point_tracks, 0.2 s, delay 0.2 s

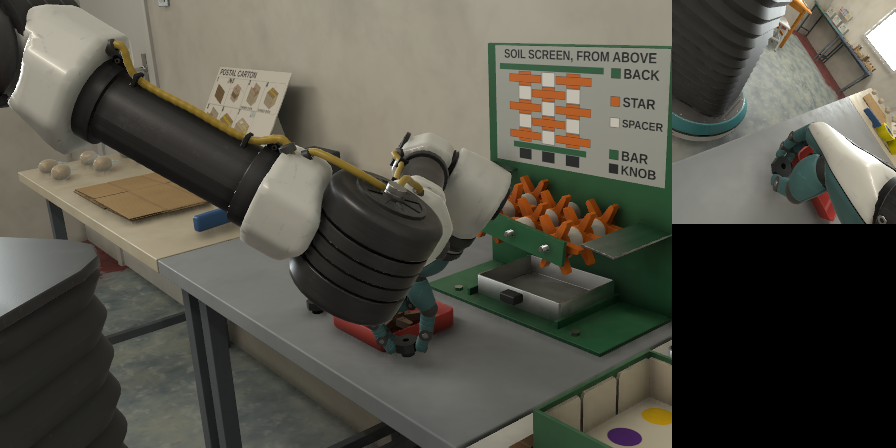R 90 149 977, 17 93 32, -90 2 43, 23, tips 15 29 124, 23 66 125, 6 67 125, -10 40 60, -21 40 54. Base. Camera 480, -8 -95 -30
0: (392.2, 253.2, 0.938)
1: (421.8, 341.1, 0.968)
2: (390.0, 339.5, 0.986)
3: (0.015, 0.029, 0.124)
4: (0.023, 0.066, 0.125)
5: (0.006, 0.067, 0.125)
6: (-0.010, 0.040, 0.060)
7: (-0.021, 0.040, 0.054)
base: (0.000, 0.000, 0.000)

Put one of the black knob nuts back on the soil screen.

0: (372.8, 243.2, 0.944)
1: (432.2, 306.1, 0.987)
2: (413.6, 314.1, 0.997)
3: (0.017, 0.050, 0.117)
4: (0.022, 0.056, 0.122)
5: (0.005, 0.056, 0.121)
6: (-0.010, 0.040, 0.058)
7: (-0.021, 0.041, 0.052)
